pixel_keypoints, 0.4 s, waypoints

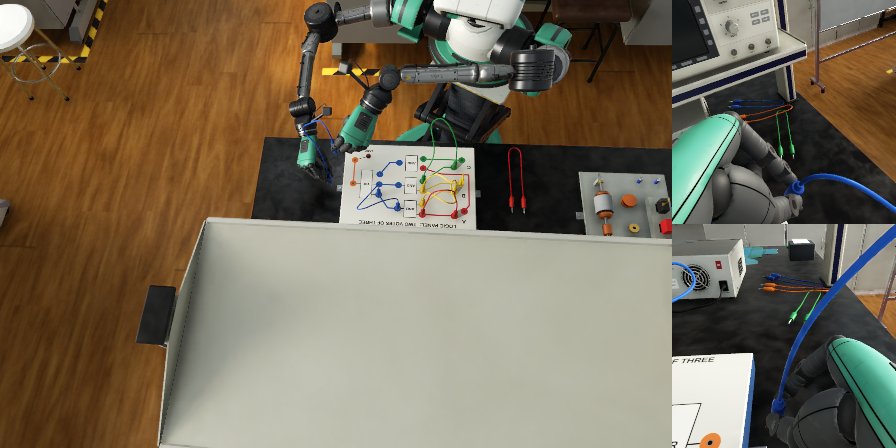R -23 -147 1494, 58 63 51, -44 77 -46, 0, tips 15 38 124, 16 60 125, 6 44 64, -10 41 57, -22 41 52. L 0 -203 1249, -42 29 86, 28 -86 42, 1, tips 14 -34 125, 17 -55 126, 6 -45 63, -10 -43 56, -22 -42 51. Base. Camera 1396, -8 -39 -92

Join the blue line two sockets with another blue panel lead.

R453391472482426472478437470t501517494i502483494m500501499r500501499l500500500 L529349511501387494502393496t503480493i503521491m500500501r500500500l501501501 B500500500
